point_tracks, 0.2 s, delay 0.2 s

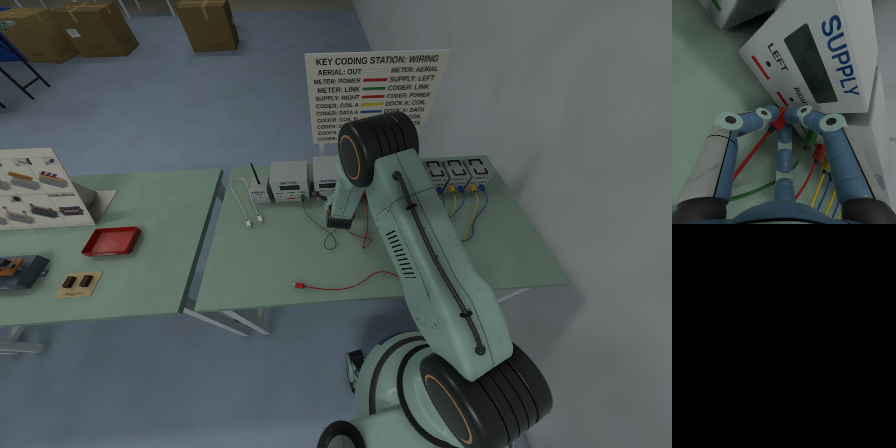R 1 -106 927, -4 -34 94, 86 -49 -14, 10, tips 0 -15 146, 8 4 144, -13 9 146. Base. Head -11 56. Camera 767, 0 -55 -83
0: (336.5, 205.0, 0.814)
1: (332.1, 199.2, 0.929)
2: (338.3, 195.6, 0.924)
3: (0.000, -0.015, 0.146)
4: (0.008, 0.004, 0.144)
5: (-0.013, 0.009, 0.146)
base: (0.000, 0.000, 0.000)
head: (-0.196, 0.983)

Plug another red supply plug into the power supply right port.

0: (336.4, 201.2, 0.819)
1: (332.9, 197.1, 0.935)
2: (337.0, 194.5, 0.932)
3: (0.000, -0.006, 0.142)
4: (0.006, 0.003, 0.142)
5: (-0.005, -0.001, 0.140)
